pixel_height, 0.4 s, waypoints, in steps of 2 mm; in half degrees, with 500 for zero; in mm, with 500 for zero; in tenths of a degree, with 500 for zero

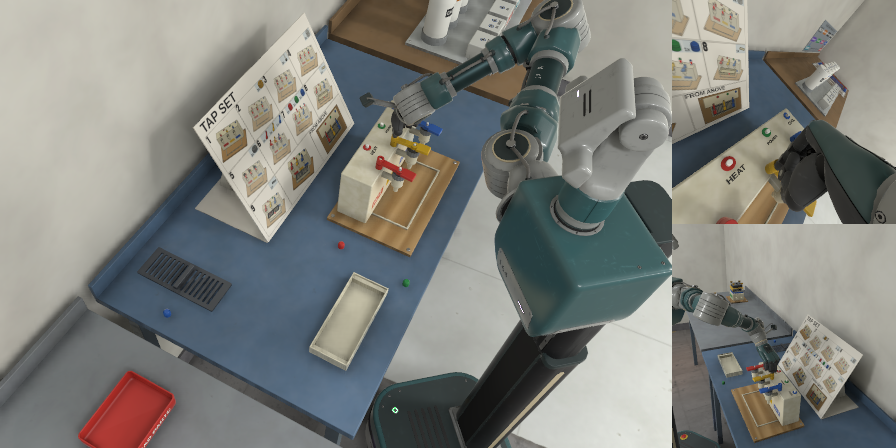R 222 1036 1057, -1 100 1, 15 -1 99, 0, tips 21 44 80, 18 44 123, 6 44 74, -10 40 66, -22 38 60. Base. Camera 2042, 5 80 59, 100 -7 0

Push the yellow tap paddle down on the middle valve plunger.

R395138495498500499500t501500501i499506502m500500500r500500500l500500500 B500500500
